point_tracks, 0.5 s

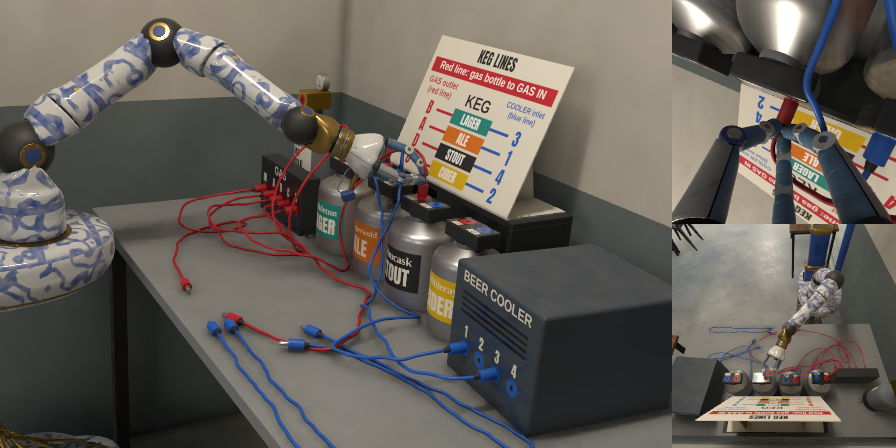R 161 -91 1705, 91 39 13, 5 -42 90, 3, tips 0 -11 146, 1 5 146, -10 6 148. Base. Camera 1478, 6 -94 -33
0: (361.8, 151.8, 1.690)
1: (417.5, 178.8, 1.695)
2: (417.1, 174.4, 1.716)
3: (0.000, -0.011, 0.146)
4: (0.001, 0.005, 0.146)
5: (-0.010, 0.006, 0.148)
base: (0.000, 0.000, 0.000)

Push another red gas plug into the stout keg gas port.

0: (362.9, 150.8, 1.690)
1: (418.2, 178.2, 1.697)
2: (417.9, 174.4, 1.715)
3: (0.000, -0.005, 0.143)
4: (-0.003, -0.002, 0.142)
5: (0.001, 0.000, 0.142)
